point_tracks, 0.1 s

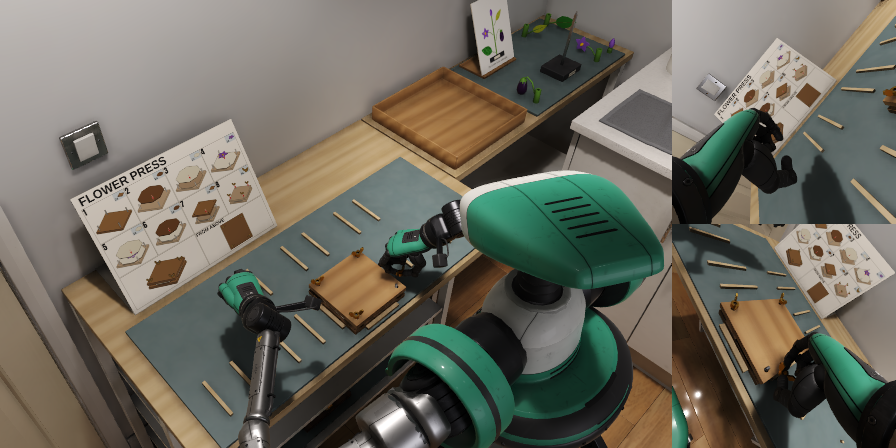R 147 116 1441, -1 70 71, -96 -19 18, 2, tips 17 34 106, 19 57 108, 7 45 63, -10 42 56, -22 42 51. L -197 163 1319, -28 42 86, 35 88 -32, 14, tips 17 -27 107, 17 -68 108, 6 -43 74, -10 -40 66, -21 -39 60. Base. Camera 1173, 0 -70 -71
0: (402.9, 237.9, 1.355)
1: (403.3, 274.4, 1.439)
2: (393.9, 272.4, 1.443)
3: (0.017, 0.034, 0.106)
4: (0.019, 0.057, 0.108)
5: (0.007, 0.045, 0.063)
6: (-0.010, 0.042, 0.056)
7: (-0.022, 0.042, 0.051)
10: (250.8, 280.9, 1.215)
11: (244.3, 307.7, 1.313)
12: (239.3, 292.8, 1.324)
13: (0.017, -0.027, 0.107)
14: (0.017, -0.068, 0.108)
15: (0.006, -0.043, 0.074)
16: (-0.010, -0.040, 0.066)
17: (-0.021, -0.039, 0.060)
base: (0.000, 0.000, 0.000)

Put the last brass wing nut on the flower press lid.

0: (402.7, 238.3, 1.355)
1: (402.7, 274.7, 1.439)
2: (394.1, 272.9, 1.442)
3: (0.019, 0.044, 0.101)
4: (0.021, 0.047, 0.103)
5: (0.007, 0.045, 0.064)
6: (-0.011, 0.043, 0.056)
10: (250.8, 281.1, 1.215)
11: (244.3, 307.8, 1.313)
12: (239.3, 293.1, 1.324)
13: (0.017, -0.026, 0.107)
14: (0.017, -0.067, 0.108)
17: (-0.021, -0.039, 0.059)
